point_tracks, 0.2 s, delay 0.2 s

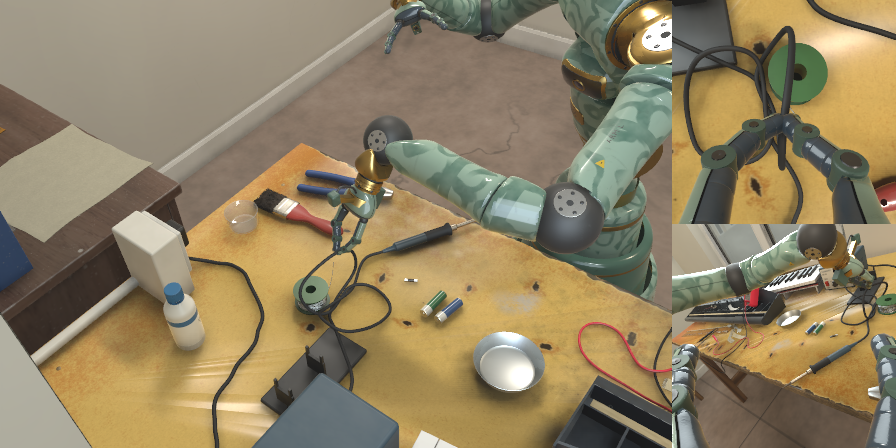R 130 -306 1089, 4 75 -66, -90 32 30, 83, tips 0 -50 96, 0 49 97. L 5 33 962, -38 85 37, -60 -53 59, 0, tips 0 3 98, 0 -4 98. Camera 792, -7 -71 -70
0: (405.9, -1.4, 1.169)
1: (444.0, 24.0, 1.074)
2: (385.1, 49.1, 1.105)
3: (0.000, -0.050, 0.096)
4: (0.000, 0.049, 0.097)
10: (371.5, 173.1, 0.917)
11: (334.1, 241.8, 0.968)
12: (342.5, 249.4, 0.956)
13: (0.000, 0.003, 0.098)
14: (0.000, -0.004, 0.098)

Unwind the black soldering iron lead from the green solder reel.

0: (405.9, -1.4, 1.169)
1: (444.0, 24.1, 1.074)
2: (385.1, 49.1, 1.105)
10: (408.3, 199.5, 0.890)
11: (368.0, 268.9, 0.940)
12: (377.1, 277.1, 0.928)
13: (0.000, -0.016, 0.085)
14: (0.000, 0.022, 0.080)
